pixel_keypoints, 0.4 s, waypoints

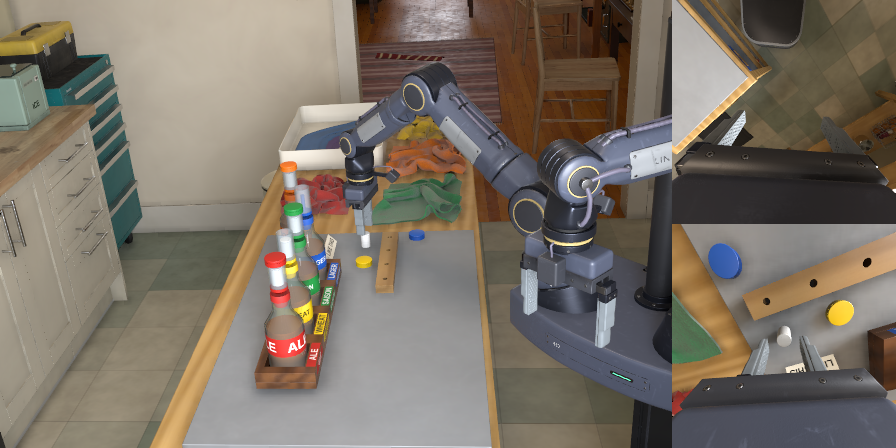R 71 4 2062, 9 90 44, -36 44 -82, 44. L 317 133 1142, 9 90 43, 63 29 -72, 110. Base. Camera 1829, -9 -90 -43

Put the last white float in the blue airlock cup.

R525444504532501503523518503 L729527500767669500689617500 B500500500
